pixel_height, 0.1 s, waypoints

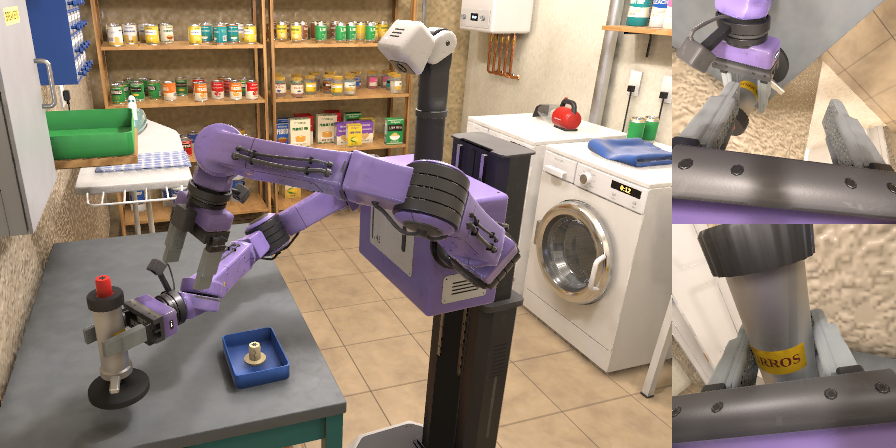R -390 551 817, -64 0 -77, -77 0 64, 50. L -243 431 855, -32 95 -4, 71 21 -67, 80. Base. Camera 720, 1 38 93, 100 -1 0

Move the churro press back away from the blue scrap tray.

R104362123500500500490 L186267289500500499500 B500500500
